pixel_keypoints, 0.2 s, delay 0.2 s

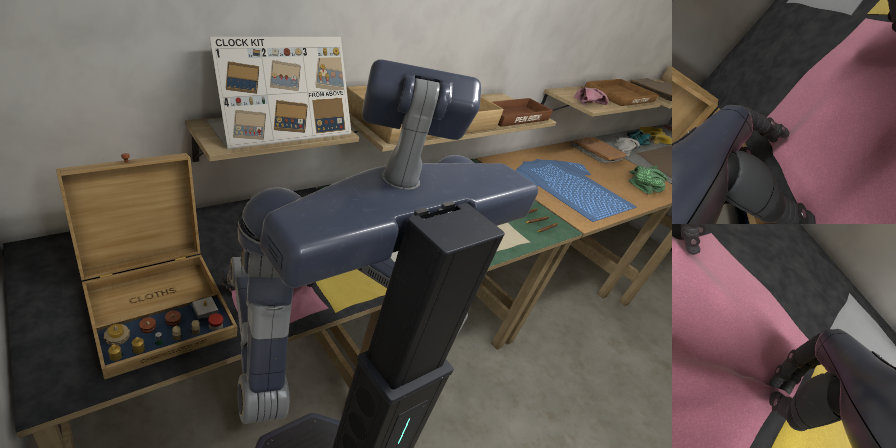R -86 174 1410, -16 79 59, -68 -53 51, 1, tips 16 38 123, 23 54 125, 7 55 124, -10 43 56, -22 42 51. L -264 200 1301, -16 78 60, 30 62 -73, 87, tips 15 6 124, 24 -94 128, 6 -98 126, -10 -39 63, -21 -39 57. Base. Camera 996, 15 -79 -59

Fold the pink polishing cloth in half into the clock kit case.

R476541501472587502470583499t500506498i499496498m500497499r500500500l501499500 L408557501410627498404583503t500502500i500492498m500495499r500500502l500500502
